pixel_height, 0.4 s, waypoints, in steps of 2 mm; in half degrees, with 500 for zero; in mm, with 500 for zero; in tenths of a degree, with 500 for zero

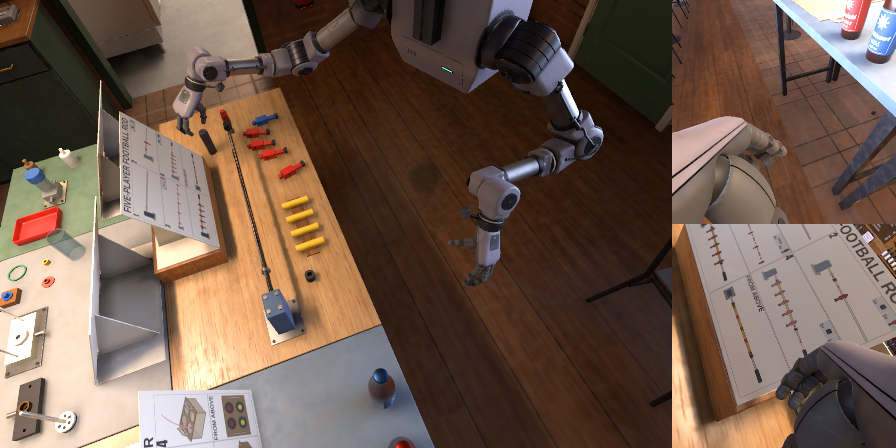R -583 843 1027, -17 98 13, -60 0 -80, 48, tips 15 15 124, 23 78 125, 5 78 125, -11 40 66, -27 38 59. L 233 958 504, -49 86 14, -30 -31 90, 96, tips 15 12 123, 26 -105 124, 5 -106 125, -16 -106 122, -40 -102 103. Base. Camera 1873, -9 82 56, 99 11 0

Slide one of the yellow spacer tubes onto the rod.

R195125515500500500499t500500500i500500500m500500500r500500499l500500500 Lt500500500i500500500m500500500 B480499519
